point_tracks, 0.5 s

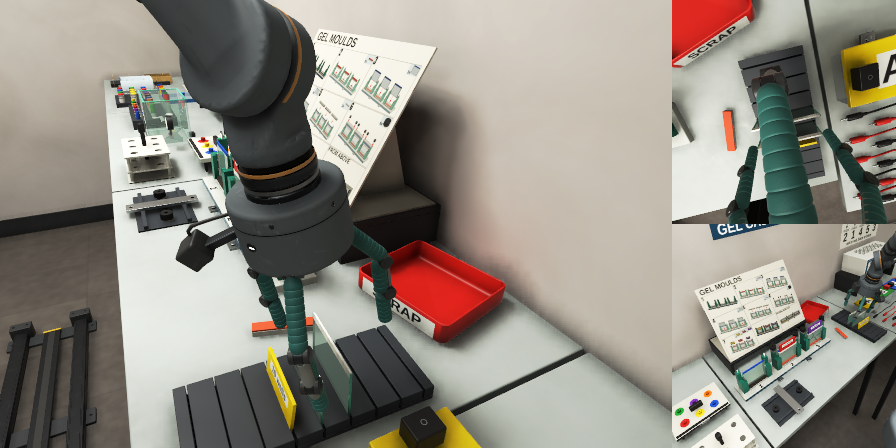R -8 130 453, 18 82 54, 80 20 -57, 124. Base. Camera 399, 2 -88 -47
0: (303.4, 257.1, 0.388)
1: (279.3, 322.0, 0.494)
2: (386.2, 370.6, 0.412)
base: (0.000, 0.000, 0.000)

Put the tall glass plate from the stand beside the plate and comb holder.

0: (303.4, 246.4, 0.383)
1: (278.9, 314.3, 0.488)
2: (387.2, 362.0, 0.407)
